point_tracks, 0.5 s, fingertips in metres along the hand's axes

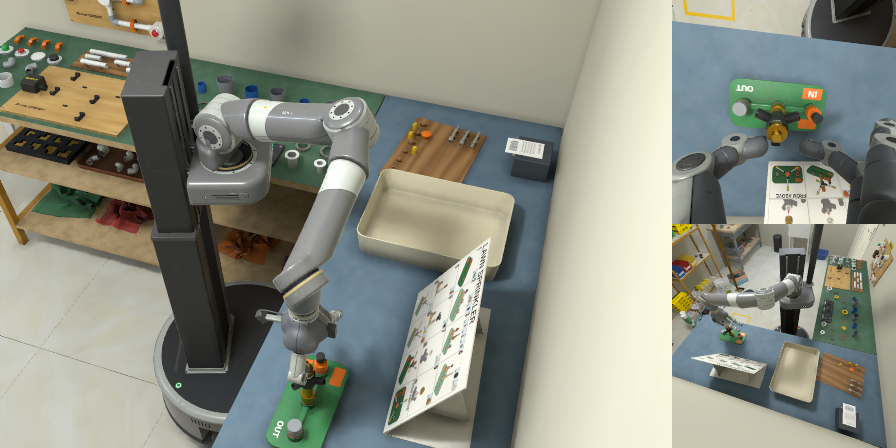R -59 294 1454, 2 68 74, 28 -71 65, 36, tips 0 -31 157, 30 119 162, 0 28 160, -30 124 157. Base. Camera 1413, 0 -70 -71
0: (304.5, 327.8, 1.366)
1: (303.4, 370.2, 1.436)
2: (311.4, 348.3, 1.472)
3 thumb: (0.000, -0.031, 0.157)
4 index: (0.030, 0.119, 0.162)
5 middle: (0.000, 0.028, 0.160)
6 ring: (-0.030, 0.124, 0.157)
base: (0.000, 0.000, 0.000)

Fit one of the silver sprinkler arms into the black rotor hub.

0: (328.0, 274.3, 1.379)
1: (335.6, 312.3, 1.461)
2: (325.1, 299.0, 1.483)
3 thumb: (0.000, -0.023, 0.158)
4 index: (0.030, 0.125, 0.157)
5 middle: (0.000, 0.017, 0.160)
6 ring: (-0.030, 0.124, 0.156)
